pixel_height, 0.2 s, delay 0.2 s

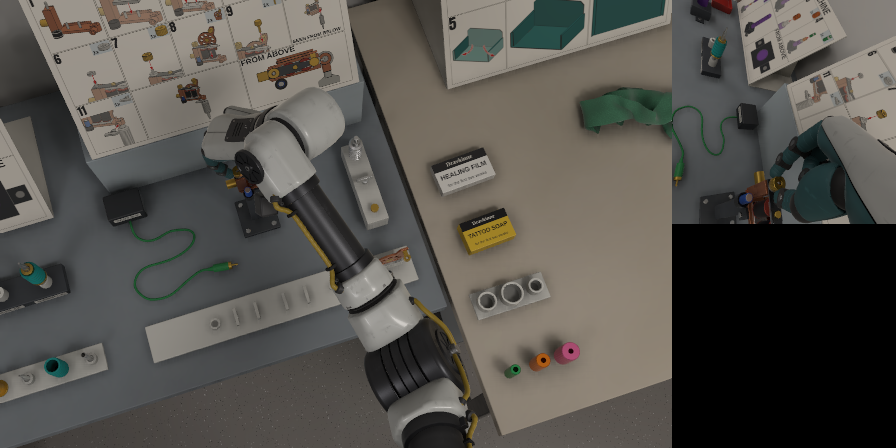R -139 1106 419, 0 100 0, -96 0 30, 0, tips 7 37 124, 22 57 125, 7 45 69, -10 41 63, -22 41 56. Base. Camera 1327, 0 96 29, 100 0 0

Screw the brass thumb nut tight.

R236169220500500500500t511508497i496493497m500500500r500500499l500500500 B500500500
